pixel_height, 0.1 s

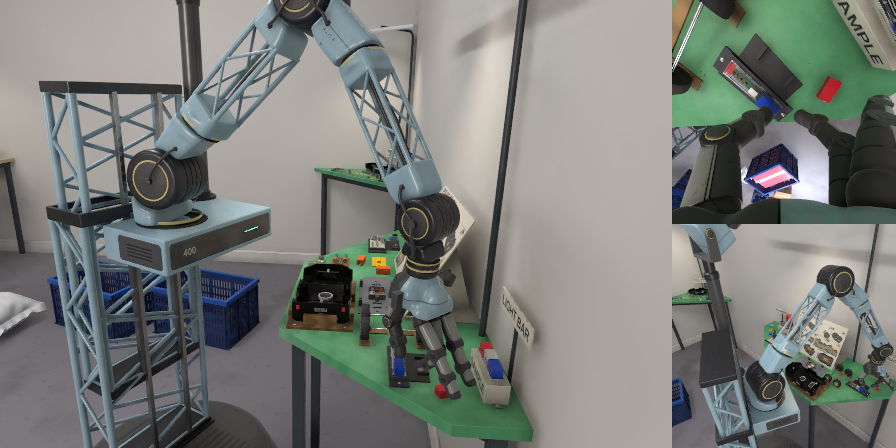R 155 483 774, -3 100 6, 61 7 -79, 28, tips 0 -27 178, 30 113 167, 0 24 178, -30 124 157. Camera 545, 1 28 96, 100 -2 0

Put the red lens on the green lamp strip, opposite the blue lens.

R414345084500478497506t500498498i500506495m500502500r500500500
